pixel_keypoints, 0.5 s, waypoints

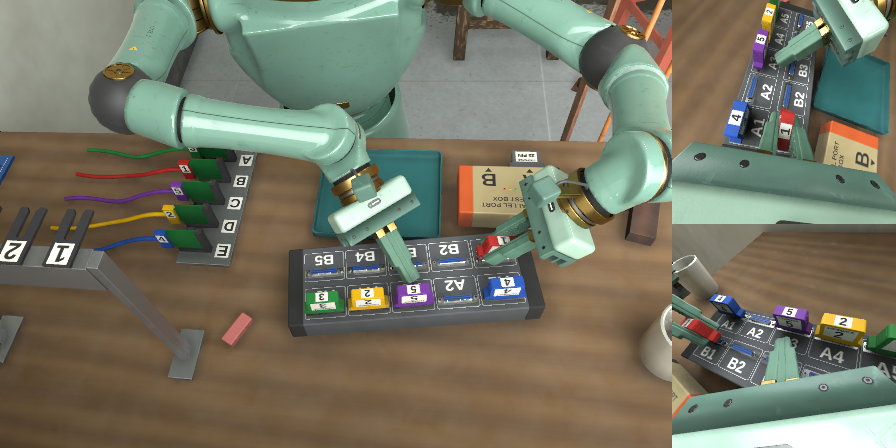R 98 66 743, 50 86 6, -84 50 -21, 0. L 210 33 732, -59 45 67, -4 -84 54, 14. Camera 724, -11 -54 -83

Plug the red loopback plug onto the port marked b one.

R528463506579570509564584508 L724469488654529496657548506
